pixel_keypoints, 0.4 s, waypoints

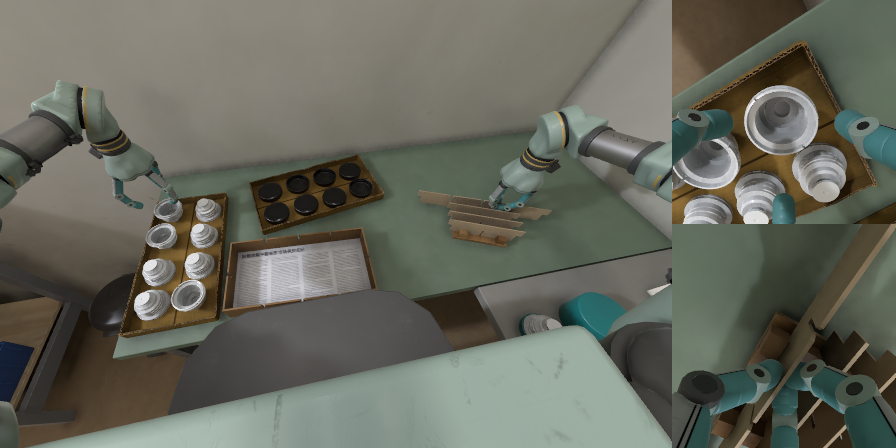R 458 -55 700, 0 58 81, -22 79 -57, 0, tips 0 -9 146, 5 4 146, -6 4 145. L -469 -77 653, 0 58 81, -19 -80 57, 78, tips 0 47 147, 41 -24 147, -41 -24 147. Base. Camera 591, 0 -58 -81

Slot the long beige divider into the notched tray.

R690417484661453506665481466t500534474i464478458m537478459 L291401500326435503318479496t500500500i500500500m500500500 B500500500
